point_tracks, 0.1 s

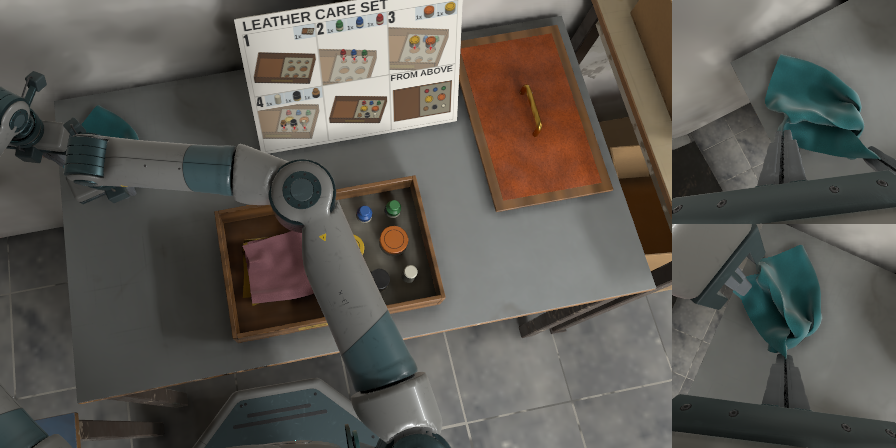R -408 -66 1276, -9 13 99, 90 -42 14, 2. L -538 -128 1296, 1 21 98, 99 12 -3, 2. Base. Camera 1264, 1 -30 -95
0: (111.2, 176.9, 1.157)
1: (121.2, 191.6, 1.274)
2: (131.7, 187.0, 1.277)
10: (37.2, 138.6, 1.179)
11: (70.0, 159.4, 1.296)
12: (59.0, 158.2, 1.297)
base: (0.000, 0.000, 0.000)

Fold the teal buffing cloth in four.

0: (108.5, 168.0, 1.116)
1: (119.2, 183.8, 1.233)
2: (129.3, 179.0, 1.236)
10: (27.7, 129.4, 1.133)
11: (61.9, 152.2, 1.250)
12: (51.7, 151.2, 1.251)
